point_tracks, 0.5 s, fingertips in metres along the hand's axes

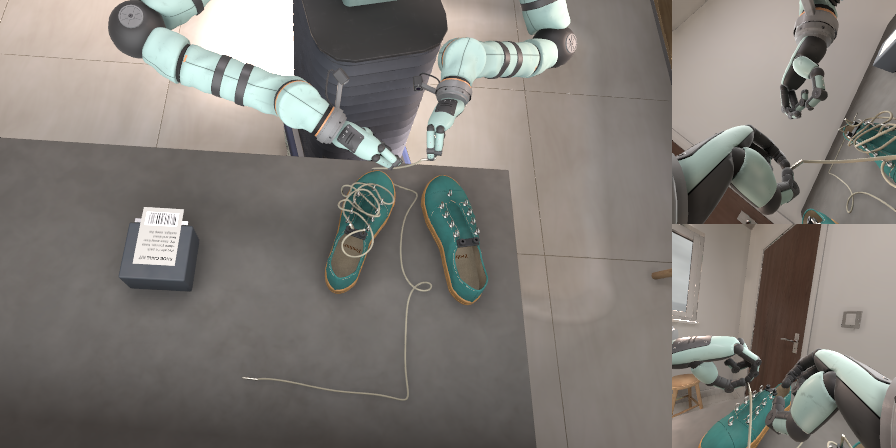R 105 -122 951, 70 21 68, 45 61 -65, 7, tips 14 26 90, 15 53 92, 5 37 62. L 177 -115 968, -7 92 38, 33 -33 88, 0, tips 15 -31 90, 16 -43 92, 6 -37 53. Base. Camera 1014, 6 -39 -92
0: (347.5, 133.9, 0.869)
1: (389.4, 151.4, 0.959)
2: (397.2, 159.2, 0.942)
3 thumb: (0.014, 0.026, 0.090)
4 index: (0.015, 0.053, 0.092)
5 middle: (0.005, 0.037, 0.062)
10: (441.5, 94.0, 0.923)
11: (432.6, 159.2, 0.977)
12: (430.9, 161.7, 0.960)
13 thumb: (0.015, -0.031, 0.090)
14 index: (0.016, -0.043, 0.092)
15 middle: (0.006, -0.037, 0.053)
base: (0.000, 0.000, 0.000)

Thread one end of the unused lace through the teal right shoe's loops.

0: (349.1, 139.5, 0.878)
1: (390.9, 160.4, 0.966)
2: (394.4, 171.8, 0.952)
3 thumb: (0.015, 0.026, 0.090)
10: (432.9, 105.8, 0.921)
11: (430.2, 167.7, 0.986)
12: (431.0, 171.8, 0.968)
13 thumb: (0.016, -0.038, 0.087)
14 index: (0.018, -0.036, 0.087)
